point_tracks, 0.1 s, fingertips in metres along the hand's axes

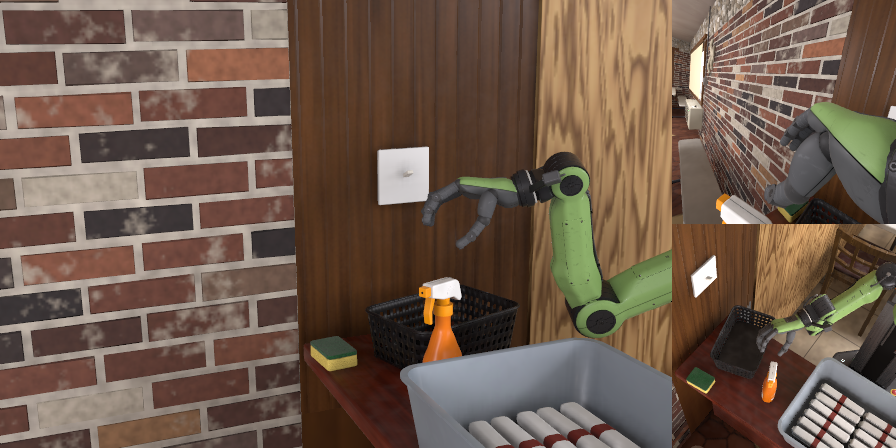R 189 10 1290, -61 79 -3, -75 -57 35, 58, tips 15 12 124, 21 84 125, 4 86 125, -12 84 122. Camera 600, -2 -98 -22
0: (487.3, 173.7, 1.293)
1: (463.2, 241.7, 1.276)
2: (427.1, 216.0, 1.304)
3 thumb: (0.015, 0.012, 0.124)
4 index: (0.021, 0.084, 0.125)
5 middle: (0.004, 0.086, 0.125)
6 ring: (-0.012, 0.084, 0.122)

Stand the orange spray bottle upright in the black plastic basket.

0: (481.9, 187.5, 1.296)
1: (462.2, 255.5, 1.271)
2: (427.8, 235.9, 1.303)
3 thumb: (0.015, 0.014, 0.125)
4 index: (0.021, 0.080, 0.126)
5 middle: (0.004, 0.081, 0.125)
6 ring: (-0.012, 0.080, 0.122)
